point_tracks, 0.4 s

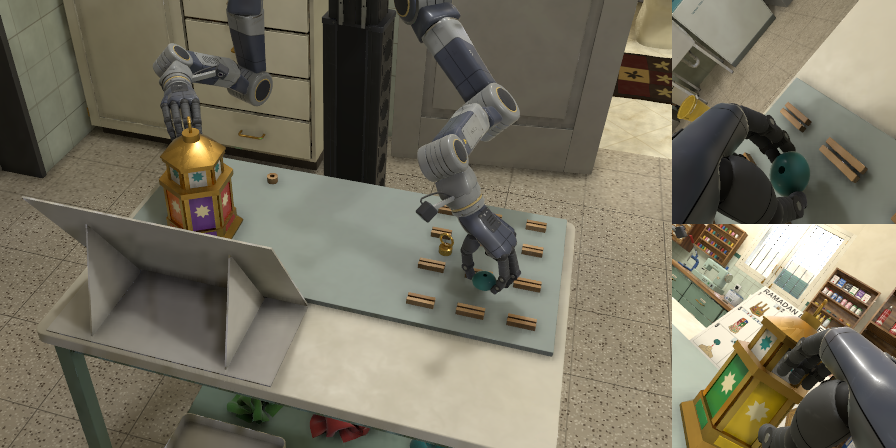R -286 -164 1525, 18 98 -7, 19 -10 -98, 50, tips 14 15 124, 21 79 125, 4 79 125, -12 80 122, -27 82 109. L 265 98 1337, 0 78 63, -82 -36 44, 34, tips 15 -22 124, 24 -72 125, 6 -72 125, -10 -41 57, -22 -41 52. Base. Camera 1813, 1 -78 -63
0: (185.0, 85.6, 1.533)
1: (194.5, 146.1, 1.559)
2: (194.8, 138.9, 1.491)
3: (0.014, 0.015, 0.124)
4: (0.021, 0.079, 0.125)
5: (0.004, 0.079, 0.125)
6: (-0.012, 0.080, 0.122)
7: (-0.027, 0.082, 0.109)
10: (492.4, 225.7, 1.261)
11: (469.5, 271.9, 1.349)
12: (497.2, 283.8, 1.325)
13: (0.015, -0.022, 0.124)
14: (0.024, -0.072, 0.125)
15: (0.006, -0.072, 0.125)
16: (-0.010, -0.041, 0.057)
17: (-0.022, -0.041, 0.052)
base: (0.000, 0.000, 0.000)

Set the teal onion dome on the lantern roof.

0: (184.8, 85.5, 1.533)
1: (194.3, 146.0, 1.559)
2: (194.7, 138.8, 1.490)
3: (0.015, 0.014, 0.124)
10: (445.2, 192.3, 1.254)
11: (431.2, 240.8, 1.341)
12: (447.1, 252.1, 1.317)
13: (0.016, -0.032, 0.122)
14: (0.023, -0.065, 0.124)
15: (0.006, -0.068, 0.124)
16: (-0.010, -0.042, 0.056)
17: (-0.021, -0.041, 0.052)
